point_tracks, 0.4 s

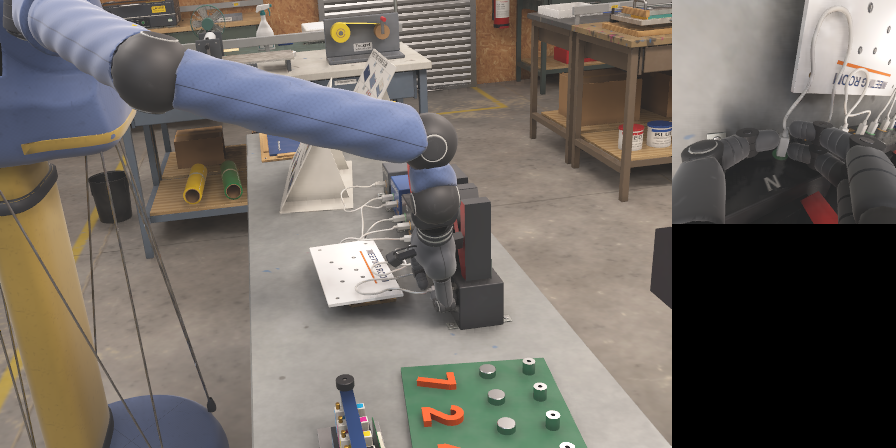R 181 123 1366, 9 61 79, -25 -75 61, 10, tips 0 -17 162, 15 15 162, -15 15 164. Base. Camera 673, -8 -93 -37
0: (433.2, 251.9, 1.271)
1: (435.1, 295.8, 1.357)
2: (429.8, 282.9, 1.375)
3: (0.000, -0.017, 0.162)
4: (0.015, 0.015, 0.162)
5: (-0.015, 0.015, 0.164)
base: (0.000, 0.000, 0.000)

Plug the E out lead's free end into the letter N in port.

0: (432.9, 252.2, 1.272)
1: (439.9, 308.1, 1.341)
2: (424.9, 271.8, 1.392)
3: (0.000, -0.043, 0.170)
4: (0.015, 0.043, 0.172)
5: (-0.015, 0.043, 0.172)
